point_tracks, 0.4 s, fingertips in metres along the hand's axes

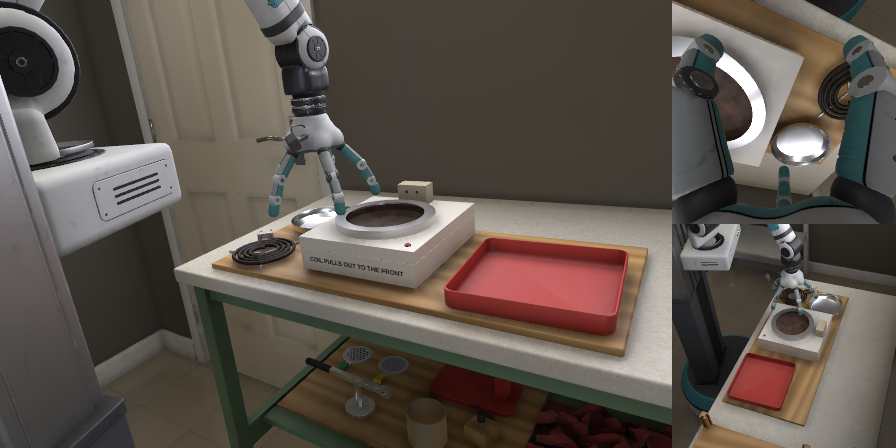R -28 -48 872, 11 94 32, -35 -26 90, 158, tips 0 -100 141, 94 -30 142, 58 80 141, -58 80 142, -94 -30 142. Base. Camera 1211, -12 -94 -31
0: (311.2, 129.9, 0.834)
1: (337.2, 208.0, 0.792)
2: (305.1, 186.9, 0.952)
3 thumb: (0.000, -0.100, 0.141)
4 index: (0.094, -0.030, 0.142)
5 middle: (0.058, 0.080, 0.141)
6 ring: (-0.058, 0.080, 0.142)
7 little: (-0.094, -0.030, 0.142)
base: (0.000, 0.000, 0.000)

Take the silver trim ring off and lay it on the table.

0: (363.4, 129.9, 0.808)
1: (396.7, 209.5, 0.767)
2: (348.6, 189.3, 0.924)
3 thumb: (0.000, -0.104, 0.139)
4 index: (0.098, -0.031, 0.138)
5 middle: (0.060, 0.084, 0.138)
6 ring: (-0.060, 0.084, 0.138)
7 little: (-0.099, -0.032, 0.138)
